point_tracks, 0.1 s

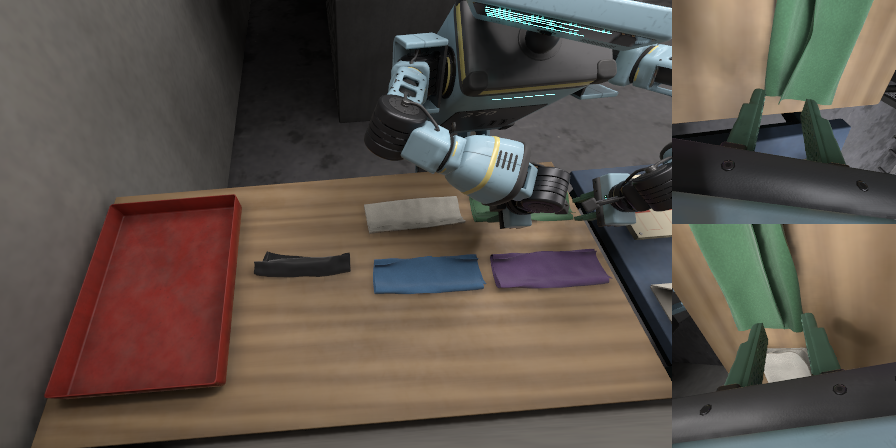R 396 -32 808, 0 15 99, 2 99 -15, 33. L 616 -38 802, 0 15 99, 1 -99 15, 35. Base. Camera 1597, -4 -51 -86
0: (517.8, 199.7, 0.690)
1: (490.1, 199.9, 0.812)
2: (492.1, 220.6, 0.804)
10: (621.9, 197.0, 0.683)
11: (578.3, 197.4, 0.806)
12: (580.7, 218.8, 0.798)
base: (0.000, 0.000, 0.000)

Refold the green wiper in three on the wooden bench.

0: (516.3, 187.3, 0.691)
1: (489.3, 193.5, 0.816)
2: (493.0, 217.4, 0.798)
10: (619.9, 184.0, 0.686)
11: (576.6, 191.1, 0.810)
12: (582.0, 215.1, 0.792)
